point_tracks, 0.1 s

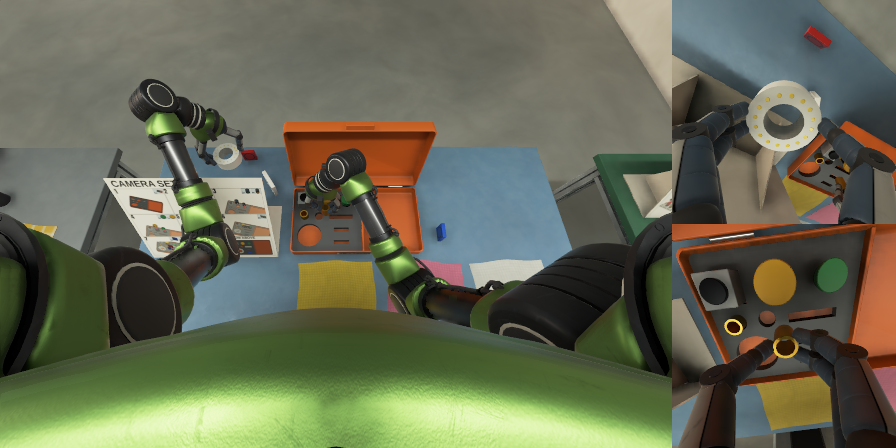R -36 -53 817, 5 38 92, 100 1 -5, 18, tips 0 -18 145, 12 18 147, -12 16 146. L -338 -217 782, 0 36 93, 88 -44 17, 72, tips 0 45 145, 12 -44 146, -12 -44 146. Base. Head 0 69. Camera 854, 0 -36 -93
0: (320.0, 187.3, 0.706)
1: (317.9, 206.6, 0.818)
2: (329.6, 206.6, 0.816)
3: (0.000, -0.018, 0.145)
4: (0.012, 0.018, 0.147)
5: (-0.012, 0.016, 0.146)
10: (206.0, 123.8, 0.670)
11: (238.8, 146.3, 0.790)
12: (210.1, 158.1, 0.774)
13: (0.000, 0.045, 0.145)
14: (0.012, -0.044, 0.146)
15: (-0.012, -0.044, 0.146)
base: (0.000, 0.000, 0.000)
head: (0.000, 1.199)

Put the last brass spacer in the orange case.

0: (311.3, 188.7, 0.726)
1: (312.6, 207.3, 0.837)
2: (319.5, 207.2, 0.836)
3: (0.000, -0.008, 0.142)
4: (0.012, 0.009, 0.144)
5: (-0.012, 0.007, 0.143)
10: (205.9, 123.7, 0.670)
11: (236.4, 147.2, 0.788)
12: (212.4, 157.0, 0.775)
13: (0.000, 0.027, 0.143)
14: (0.012, -0.029, 0.145)
15: (-0.012, -0.029, 0.145)
head: (0.000, 1.197)
